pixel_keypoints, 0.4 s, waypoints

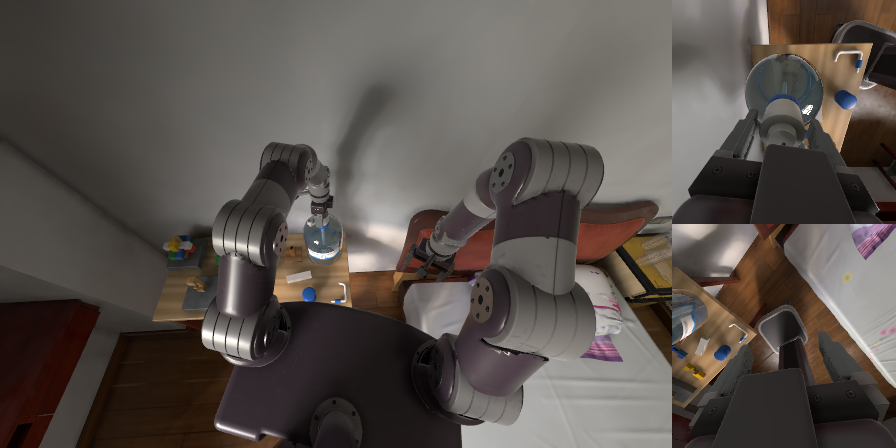R 274 139 752, 0 55 84, 86 43 -29, 94. L -56 -31 936, 0 54 84, -14 83 -53, 72. Base. Camera 1794, 0 -54 -84

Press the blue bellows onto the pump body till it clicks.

R599539501 L477442374477492385483462391 B500500500
